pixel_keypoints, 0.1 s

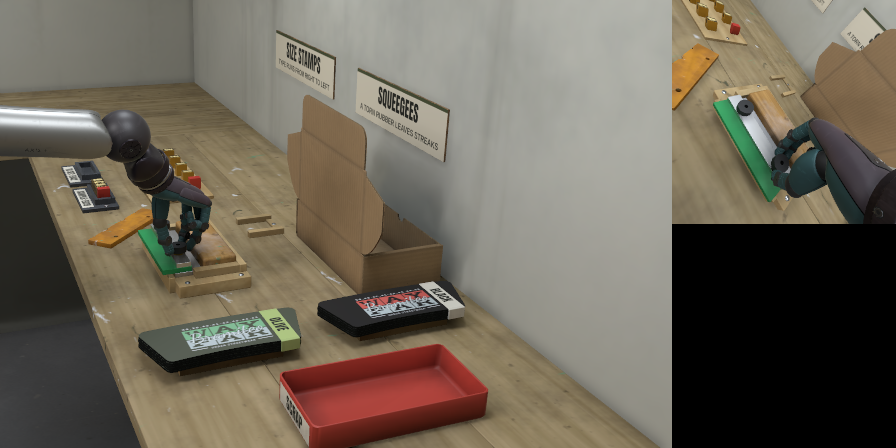R -259 33 1414, -5 93 36, 62 -25 74, 20, tips 14 27 124, 24 61 126, 7 63 125, -10 40 62, -21 40 57. Base. Camera 631, 4 -93 -37

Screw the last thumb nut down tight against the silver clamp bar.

R340425499335530507350526493t502514496i498492498m499492497r500500498l501500498 B500500500
